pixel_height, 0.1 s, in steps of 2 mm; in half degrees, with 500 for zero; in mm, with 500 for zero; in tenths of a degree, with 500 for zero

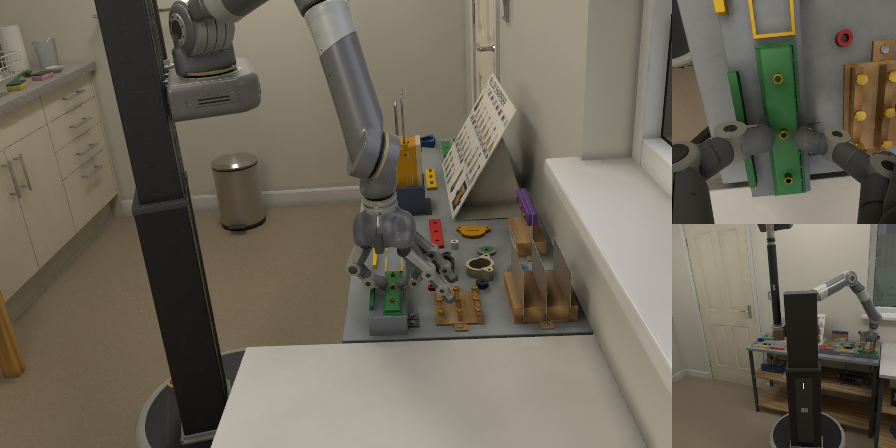R 46 633 1157, 7 99 14, 97 -3 -23, 15, tips 0 -20 157, 30 108 169, 0 18 160, -30 108 169. Base. Camera 1457, -4 39 92, 100 10 0

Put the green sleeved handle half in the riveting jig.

R392285413500500500502t500499500i500514490m500501500r500514490 B500500500
